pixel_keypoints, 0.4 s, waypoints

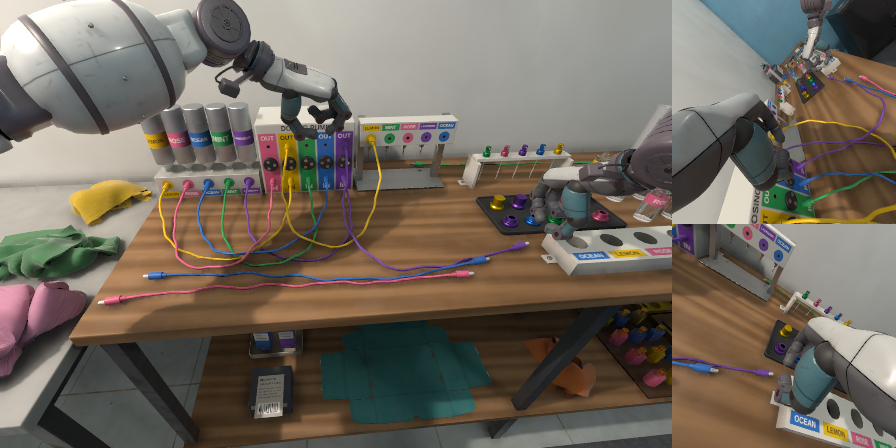R 415 7 610, -1 79 62, 2 -62 79, 5, tips 24 40 133, 26 77 136, 9 54 93. L -28 -185 641, 18 57 80, -96 27 3, 4, tips 24 -40 133, 27 -76 135, 8 -54 93. Base. Head -5 38. Camera 1248, 0 -79 -62

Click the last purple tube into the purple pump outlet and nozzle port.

R720436515699517519693508511t500500500i499500500m499500500 L471286499479370499493363499t500499500i500500500m500500500 B500500500 E500500
